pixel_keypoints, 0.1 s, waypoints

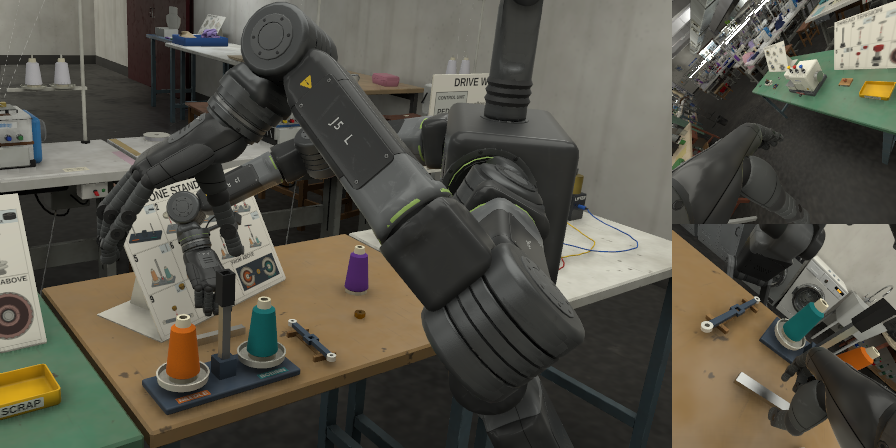R -244 186 1445, -7 94 32, 59 30 -75, 26, tips 14 18 124, 15 75 125, 6 44 74, -10 40 66, -21 39 59. L -160 21 710, -7 94 33, 99 1 16, 96, tips 15 12 123, 21 -106 124, 4 -106 125, -13 -107 122, -28 -104 102. Base. Camera 711, 7 -94 -32

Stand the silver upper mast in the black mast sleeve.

R381559502375636500384647503t500501500i500500500m500501500r500500499l500500500 L339352500398530500280529500 B500500500
